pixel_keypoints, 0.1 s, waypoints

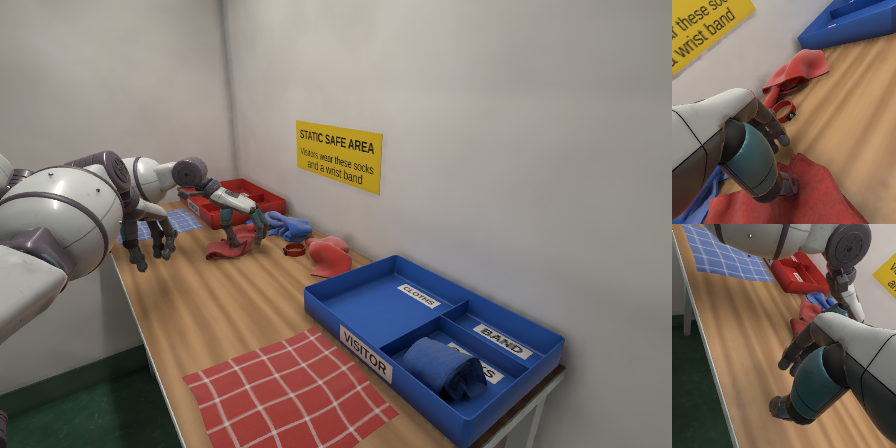R -433 78 857, -1 93 36, 21 -35 91, 42, tips 21 26 153, 30 89 155, 6 89 155. L -265 48 1091, 14 92 36, -99 15 -1, 44, tips 21 -24 153, 30 -88 155, 6 -87 154. Base. Camera 477, 1 -93 -36

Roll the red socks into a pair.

R307476500306558496325539503t500500500i500501500m500498499 L403465500399524499423519500t500500501i500497500m500495500 B500500500
